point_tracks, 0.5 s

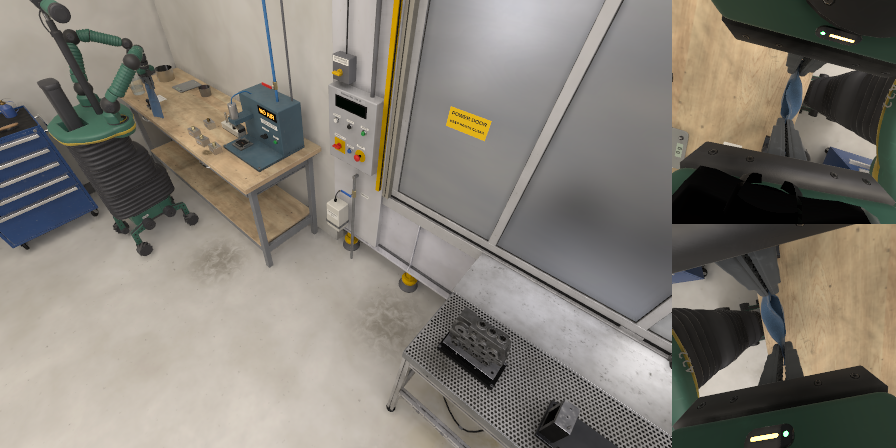R -1369 -1020 2502, -3 67 75, 62 -57 53, 7. L -1445 -1074 2534, 9 73 67, -62 57 -54, 2. Base. Camera 1442, -1 -69 -72
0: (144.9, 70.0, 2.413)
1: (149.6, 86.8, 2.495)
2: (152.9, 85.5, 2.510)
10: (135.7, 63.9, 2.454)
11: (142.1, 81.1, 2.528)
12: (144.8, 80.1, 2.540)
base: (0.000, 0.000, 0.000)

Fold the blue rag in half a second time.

0: (147.7, 72.1, 2.426)
1: (151.9, 88.9, 2.507)
2: (155.0, 87.8, 2.521)
10: (138.4, 65.8, 2.466)
11: (144.5, 82.9, 2.540)
12: (147.0, 82.1, 2.551)
